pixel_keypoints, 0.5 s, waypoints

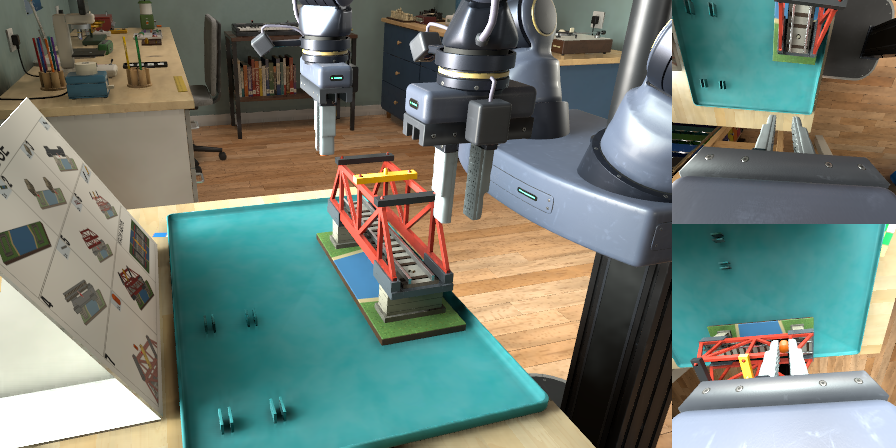R -17 -118 829, -1 91 42, -29 -41 87, 13. L 122 -17 559, -1 91 42, 96 -11 27, 22. Base. Camera 444, 1 -91 -42

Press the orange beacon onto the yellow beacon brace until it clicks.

R549235430548372440543366428 B500500500
